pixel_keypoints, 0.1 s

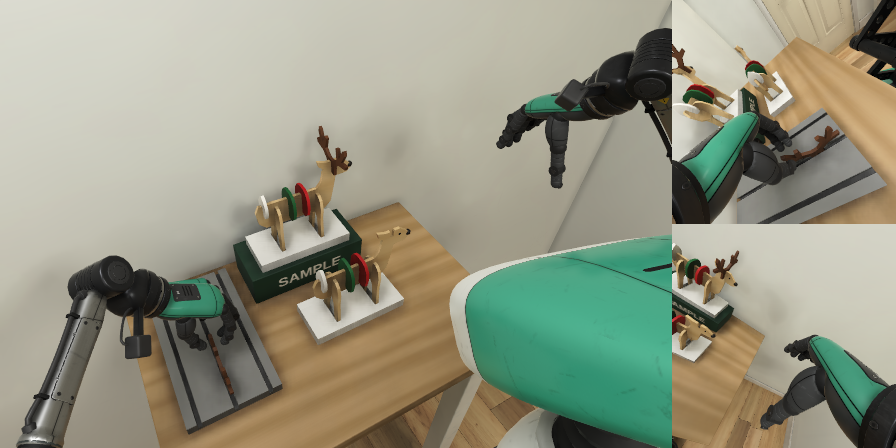R 307 -102 718, -2 73 68, -43 -62 65, 96, tips 15 -12 123, 21 106 124, 4 106 125, -13 107 122, -28 104 102. L -203 189 742, 0 72 69, -88 33 -35, 20, tips 15 -29 125, 23 -64 126, 6 -64 125, -10 -40 66, -22 -39 59. Base. Camera 730, 2 -73 -68

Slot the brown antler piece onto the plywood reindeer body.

R717298500 L363613516367684515388671513t500500500i500499500m500500500r500499499l500500500
